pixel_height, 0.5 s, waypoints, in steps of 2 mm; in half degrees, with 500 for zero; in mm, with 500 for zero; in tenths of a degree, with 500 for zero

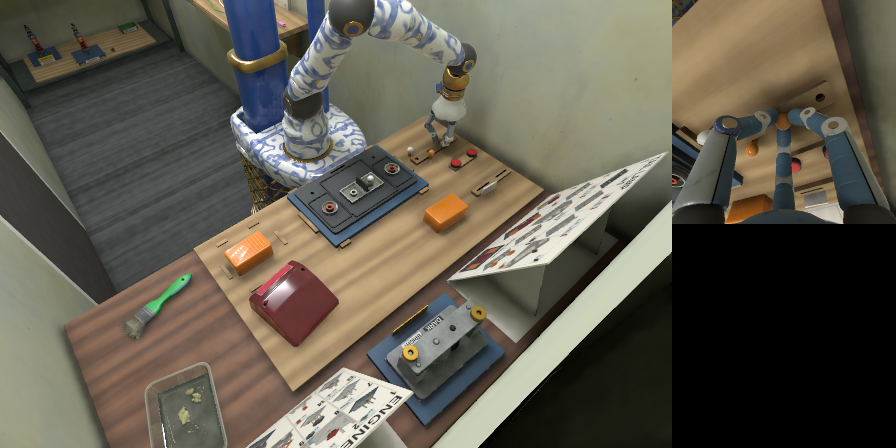R 297 770 924, 0 100 0, 93 1 -36, 14, tips 0 -16 146, 12 7 147, -13 7 147. Base. Camera 1574, -2 79 62, 100 2 0

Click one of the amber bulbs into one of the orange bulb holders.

R436131422500510500487t500509496i490493493m511494494 B500500500
